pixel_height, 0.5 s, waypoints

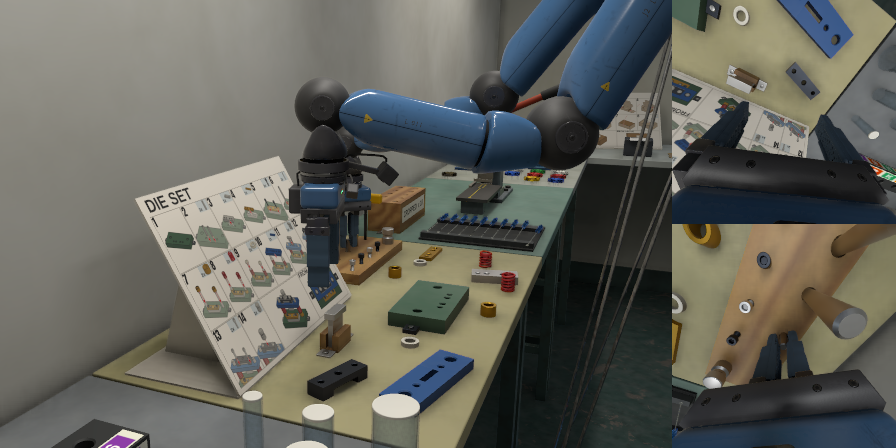R 25 403 1438, 0 100 0, -96 0 -28, 14. L -17 288 896, 0 100 0, -12 0 -99, 94. Base. Camera 450, 0 25 97, 100 0 0

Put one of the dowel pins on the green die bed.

R347234061500499500486 L323265162 B500501500
